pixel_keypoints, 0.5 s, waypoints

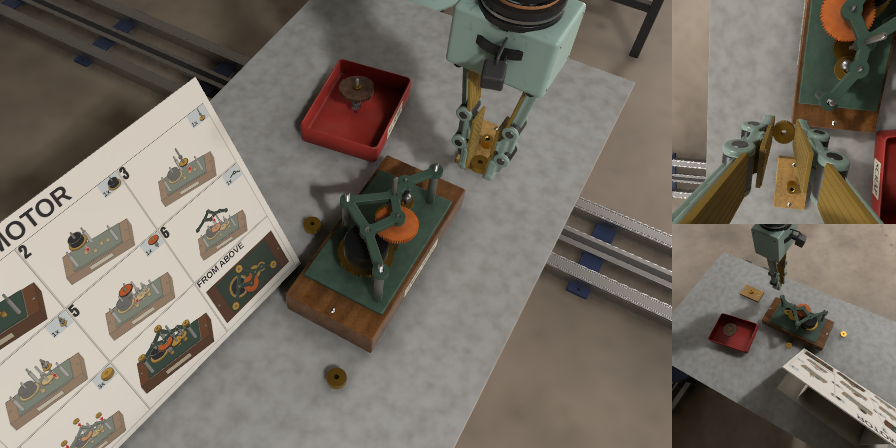R 193 -91 927, 0 58 81, -84 -44 31, 24. Camera 834, 0 -58 -81

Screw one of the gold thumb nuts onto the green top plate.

R631275466632384475602377465
